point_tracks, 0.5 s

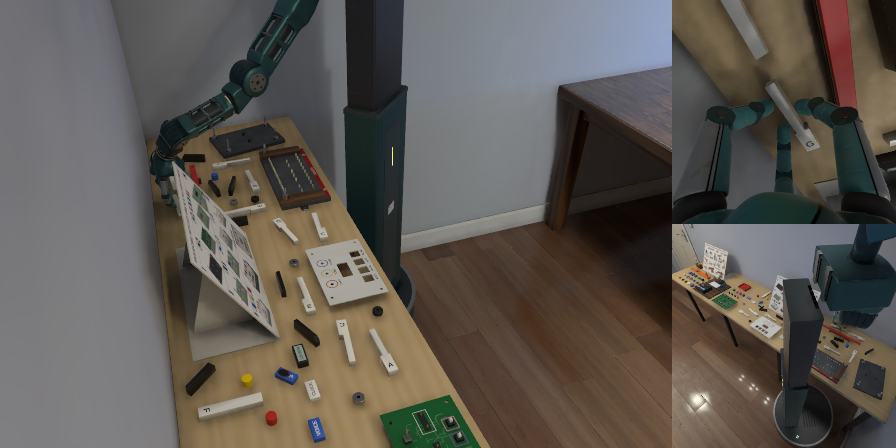R -484 -77 1745, 3 81 58, 81 32 -50, 30, tips 0 -23 152, 20 12 152, -20 12 153. Base. Camera 954, -3 -82 -58
0: (165.3, 162.3, 1.676)
1: (167.8, 194.9, 1.758)
2: (179.0, 199.8, 1.733)
3: (0.000, -0.023, 0.152)
4: (0.020, 0.012, 0.152)
5: (-0.020, 0.012, 0.153)
base: (0.000, 0.000, 0.000)

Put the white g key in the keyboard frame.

0: (165.7, 164.0, 1.679)
1: (168.7, 196.7, 1.760)
2: (178.7, 201.2, 1.738)
3: (0.000, -0.020, 0.152)
4: (0.017, 0.010, 0.152)
5: (-0.017, 0.010, 0.153)
